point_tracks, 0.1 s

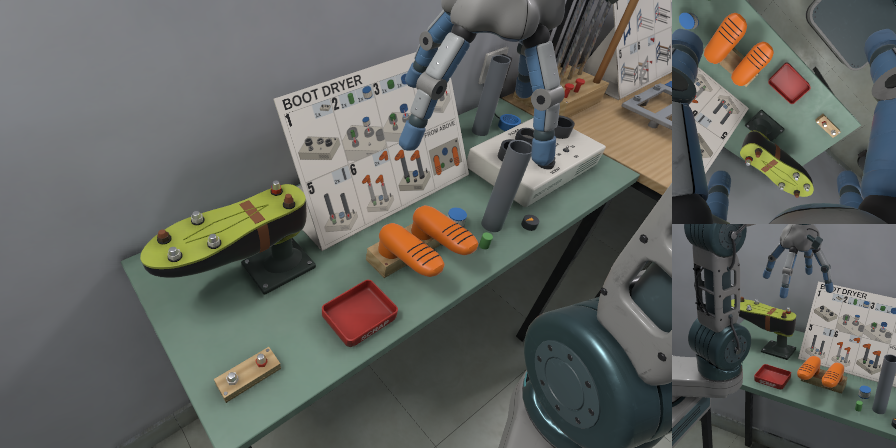R 152 -128 504, -2 70 71, -81 41 -43, 160, tips 0 -93 158, 93 0 158, 0 93 158, -93 0 158. Base. Camera 677, 2 -70 -71
0: (503.1, -7.8, 0.419)
1: (523.5, 85.0, 0.542)
2: (412.5, 133.5, 0.465)
3: (0.000, -0.093, 0.158)
4: (0.093, 0.000, 0.158)
5: (0.000, 0.093, 0.158)
6: (-0.093, 0.000, 0.158)
base: (0.000, 0.000, 0.000)

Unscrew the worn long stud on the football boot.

0: (493.7, -7.0, 0.422)
1: (522.5, 88.7, 0.540)
2: (399.0, 128.2, 0.475)
3: (0.000, -0.086, 0.158)
4: (0.086, 0.000, 0.158)
5: (0.000, 0.086, 0.158)
6: (-0.086, 0.000, 0.158)
